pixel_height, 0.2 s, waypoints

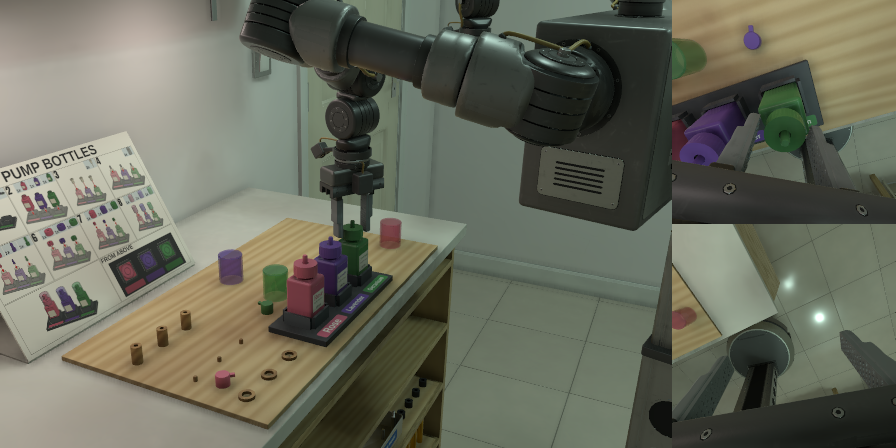R 308 296 1595, 0 100 0, 64 0 77, 110. L 32 469 1208, 1 100 0, 85 -1 53, 49. Base. Camera 595, 0 36 93, 100 0 0

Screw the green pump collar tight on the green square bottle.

R469095298 L351226126500475501479 B500500500
